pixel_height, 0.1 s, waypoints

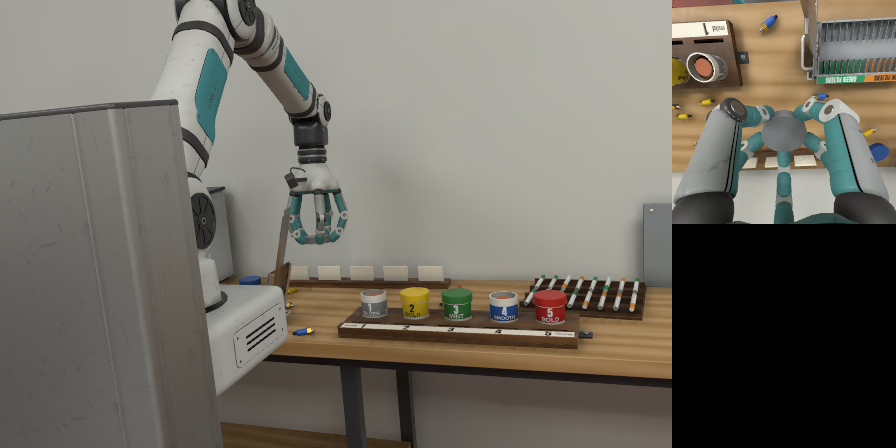R -65 273 1347, -4 99 -10, -22 9 97, 48, tips 0 -32 146, 31 -10 146, 19 26 146, -19 26 146, -30 -10 146. Base. Camera 427, -2 18 98, 100 9 0

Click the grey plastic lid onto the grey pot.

R350228172499499500486t500514494i479505491m487483491r512483491l520507491 B500500500
